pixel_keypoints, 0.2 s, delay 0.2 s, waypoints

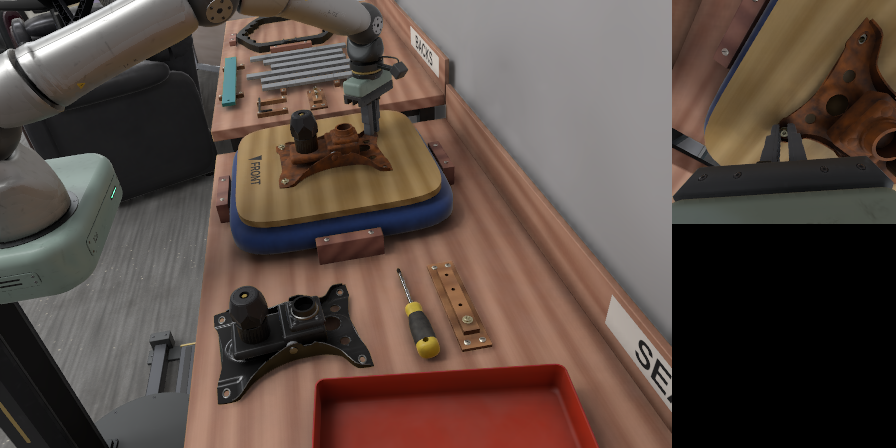R 79 -212 1187, 11 81 58, -64 50 -58, 10. Base. Camera 624, -11 -81 -58

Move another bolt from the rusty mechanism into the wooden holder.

R530274498537351496531356501 B500500500
